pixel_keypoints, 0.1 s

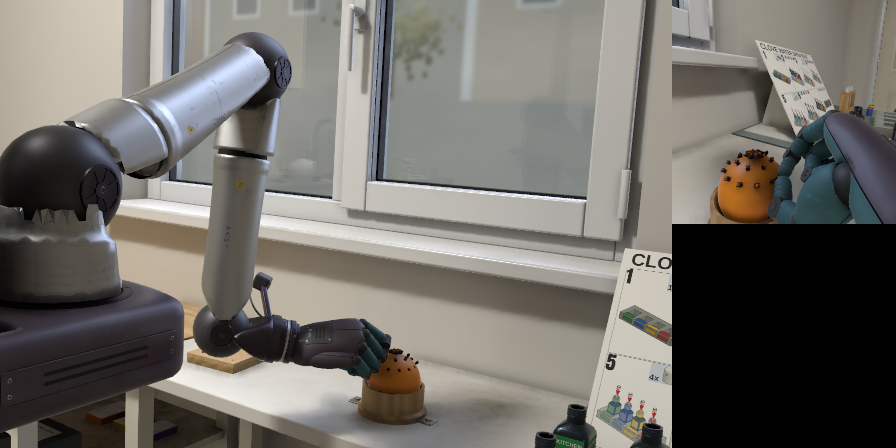R 60 206 1060, 60 59 53, 80 -43 -42, 0, tips 18 37 106, 19 52 108, 7 45 65, -10 42 58, -21 41 53. Base. Camera 410, 5 -99 -12

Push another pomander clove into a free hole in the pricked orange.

R491652500536716502547709502t501504499i501496497m500500500r500500500l500500500 B500500500
